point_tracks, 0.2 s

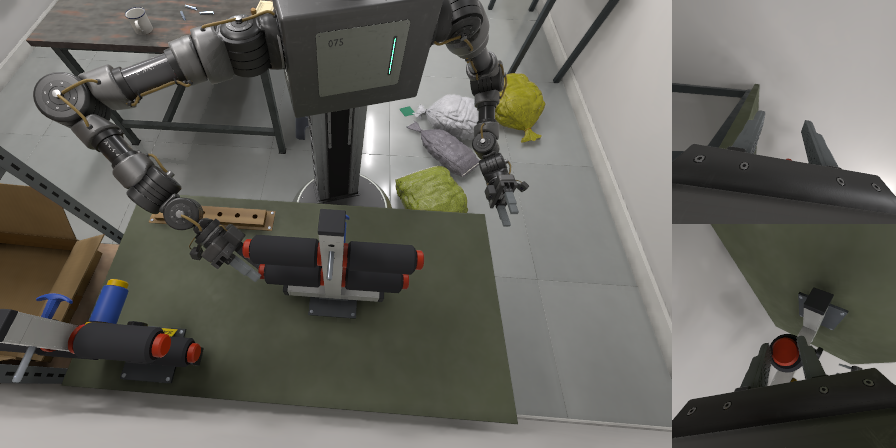R -187 111 756, 73 65 23, 6 -39 92, 36. L 515 -22 940, -5 82 -57, -9 -58 -81, 52. Base. Camera 884, 0 -45 -89
0: (215.5, 237.6, 0.729)
1: (253.0, 276.0, 0.730)
2: (259.8, 263.6, 0.782)
10: (498.7, 185.2, 1.009)
11: (513.3, 208.1, 0.911)
12: (504.6, 222.5, 0.970)
base: (0.000, 0.000, 0.000)

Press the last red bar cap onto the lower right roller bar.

0: (214.2, 237.7, 0.728)
1: (250.9, 277.7, 0.723)
2: (259.4, 261.9, 0.790)
10: (498.8, 184.6, 1.010)
11: (513.4, 207.4, 0.912)
12: (504.7, 221.9, 0.970)
base: (0.000, 0.000, -0.001)
